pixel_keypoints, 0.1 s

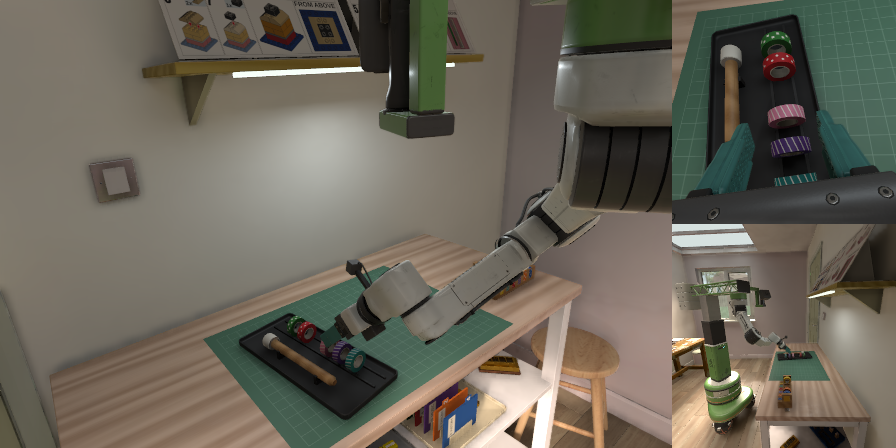R 8 225 873, -46 52 71, 71 -27 66, 62. Base. Camera 582, -5 -94 -33

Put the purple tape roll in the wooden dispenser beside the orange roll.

R534639506490684506517657506 B500500500
